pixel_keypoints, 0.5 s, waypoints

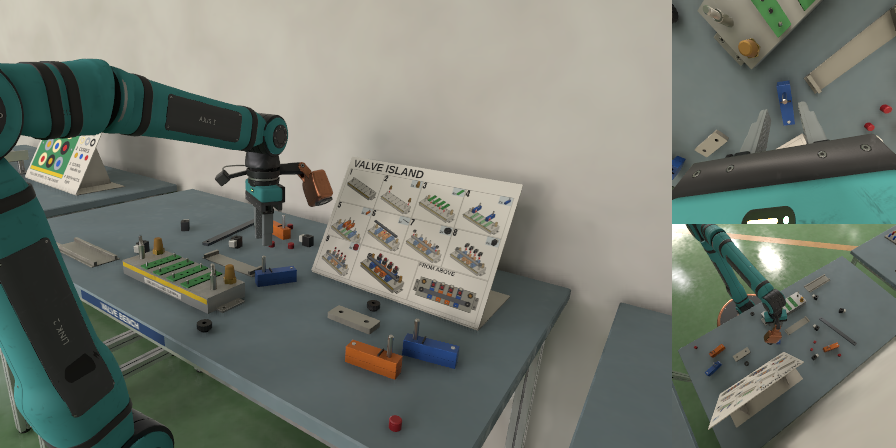R -160 27 1042, -4 95 31, -45 -29 84, 40. Camera 469, 4 -95 -31

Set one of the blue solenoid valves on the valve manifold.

R439449517443534516436521517
